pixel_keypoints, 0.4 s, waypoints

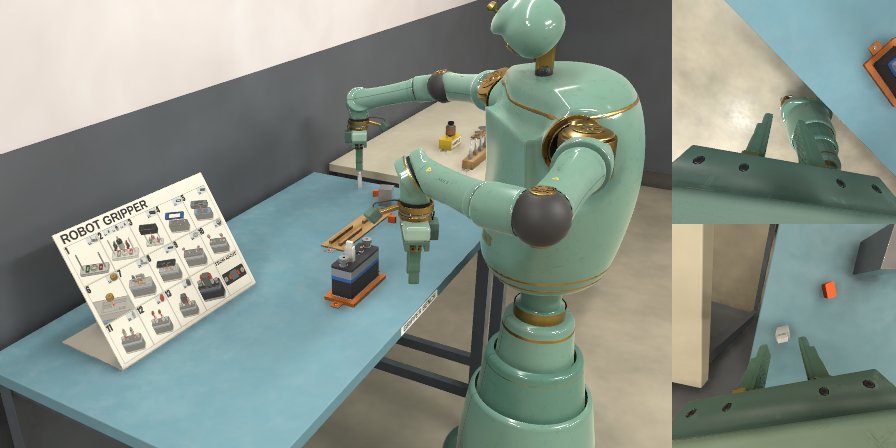R 75 -195 2296, 2 91 42, -1 42 -91, 41. L 151 96 1390, 1 91 41, 1 -41 91, 32. Base. Camera 845, -2 -91 -41

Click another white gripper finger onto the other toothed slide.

R522378510522426510523435510 L577488500 B500500500
